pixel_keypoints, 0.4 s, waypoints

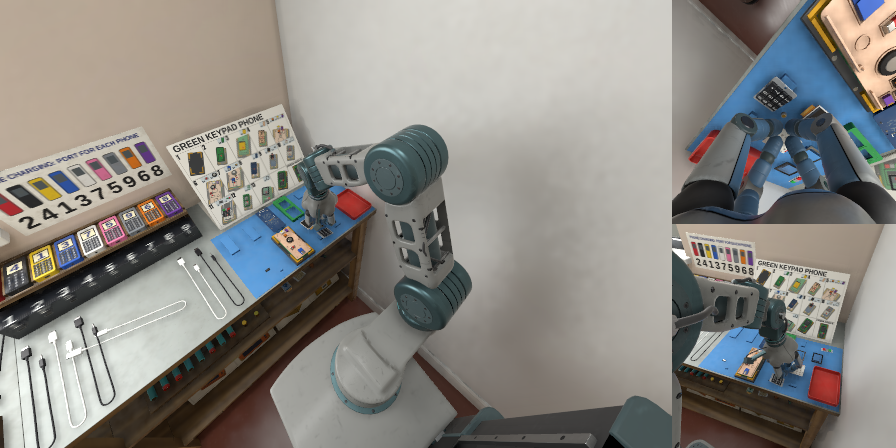R -49 -23 848, 1 42 91, -69 -65 31, 12, tips 0 -15 158, 16 0 158, 0 15 158, -15 0 157. Base. Camera 666, 0 -65 -76

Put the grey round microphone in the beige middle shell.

R483468517489499513481487516t500500500i499500500m500500501r500500501 B500500500
